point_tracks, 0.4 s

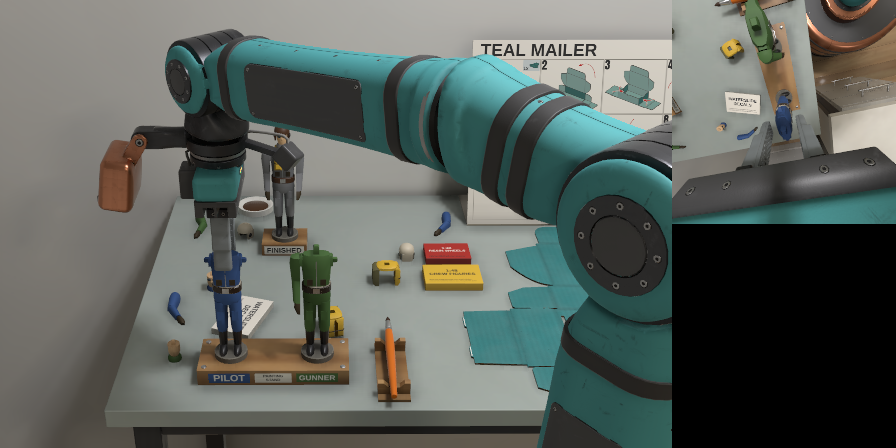R -134 33 1113, 0 89 46, 0 46 -89, 33. Base. Camera 718, 0 -89 -46
0: (217.6, 158.8, 1.057)
1: (226.1, 239.8, 1.136)
2: (221.6, 261.5, 1.089)
base: (0.000, 0.000, 0.000)

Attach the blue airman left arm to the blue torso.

0: (253.6, 110.5, 1.086)
1: (260.7, 189.3, 1.174)
2: (258.3, 215.2, 1.111)
